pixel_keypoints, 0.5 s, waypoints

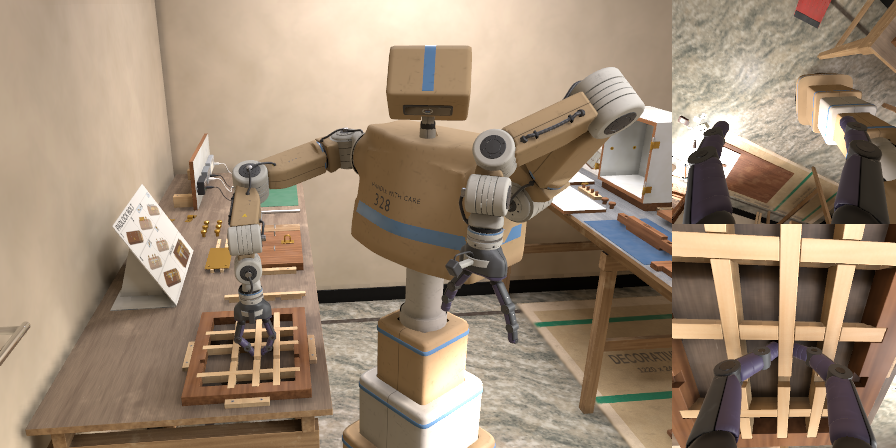R -201 322 1514, 4 93 37, 100 -7 6, 9, tips 0 -11 145, 0 14 145. L 256 172 1075, 1 94 35, -64 -26 72, 126, tips 0 75 146, 0 -74 147. Base. Camera 849, -1 -94 -35

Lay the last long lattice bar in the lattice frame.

R416625500414688500428686500t500496500i500503500 L645550500609619500674664500 B500500500
